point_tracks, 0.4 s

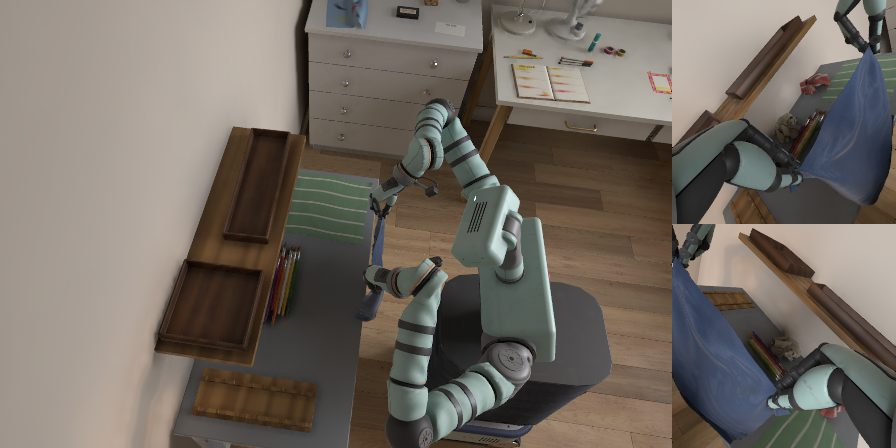R 119 -23 1290, 0 70 72, -99 12 -12, 0, tips 13 34 106, 16 43 106, 3 38 106. L 93 146 1153, -1 49 87, 87 44 -23, 0, tips 14 -33 106, 21 -41 105, 6 -37 105. Base. Camera 2111, 4 -55 -83
0: (384.2, 178.9, 1.204)
1: (384.7, 213.7, 1.291)
2: (377.1, 214.6, 1.289)
3: (0.013, 0.034, 0.106)
4: (0.016, 0.043, 0.106)
5: (0.003, 0.038, 0.106)
10: (380.0, 264.5, 1.048)
11: (379.0, 288.0, 1.150)
12: (371.4, 283.9, 1.155)
13: (0.014, -0.033, 0.106)
14: (0.021, -0.041, 0.105)
15: (0.006, -0.037, 0.105)
base: (0.000, 0.000, 0.000)

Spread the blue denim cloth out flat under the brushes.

0: (389.2, 176.8, 1.191)
1: (388.0, 209.4, 1.285)
2: (380.4, 210.1, 1.283)
3: (0.015, 0.056, 0.098)
4: (0.017, 0.029, 0.100)
5: (0.004, 0.032, 0.102)
10: (381.7, 268.6, 1.051)
11: (381.4, 290.3, 1.155)
12: (373.4, 287.1, 1.159)
13: (0.015, -0.054, 0.097)
14: (0.016, -0.031, 0.100)
15: (0.004, -0.032, 0.102)
